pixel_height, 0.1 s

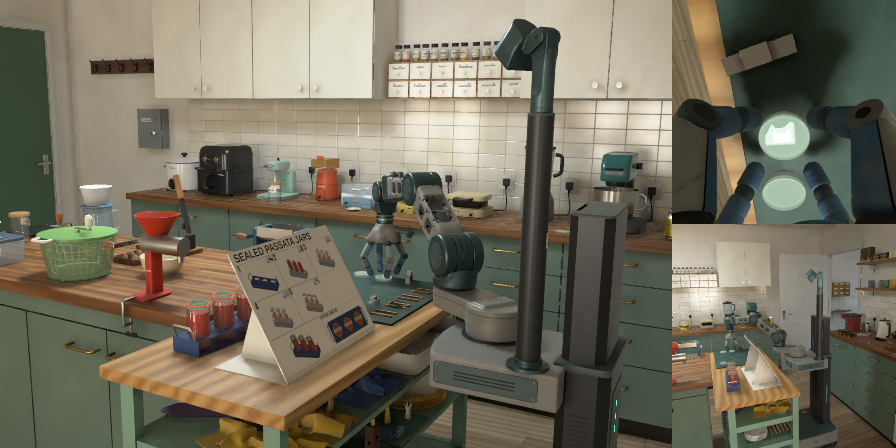R 160 539 2228, 0 100 0, -98 0 -19, 66, tips 0 -43 157, 43 0 158, 0 43 158, -43 0 158. Base. Camera 578, 0 17 99, 100 -1 0

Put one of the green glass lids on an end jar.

R383273028500500500501t500500500i500500500m500500500r500500500 B500500500
